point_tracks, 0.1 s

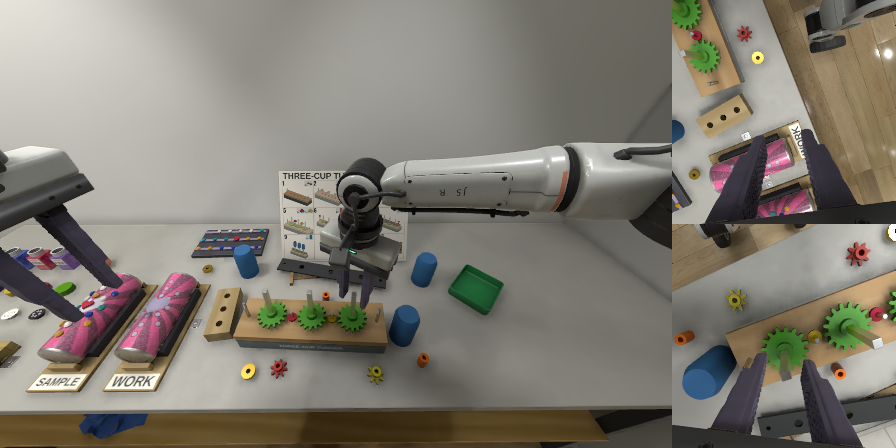R 38 150 469, 0 79 62, -85 -32 41, 37. L -312 89 283, 0 79 61, -24 60 -77, 37. Base. Head 10 38. Camera 572, 0 -79 -61
0: (356.4, 254.6, 0.395)
1: (365.4, 301.1, 0.457)
2: (341.2, 288.7, 0.480)
10: (1.3, 216.8, 0.209)
11: (61.7, 313.8, 0.261)
12: (110.9, 275.7, 0.305)
base: (0.000, 0.000, 0.000)
head: (0.167, 0.662)

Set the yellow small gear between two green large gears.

0: (354.2, 255.7, 0.356)
1: (363.0, 306.6, 0.418)
2: (339.5, 292.4, 0.442)
10: (1.1, 216.8, 0.209)
11: (61.7, 313.8, 0.261)
12: (110.9, 275.7, 0.305)
head: (0.164, 0.662)
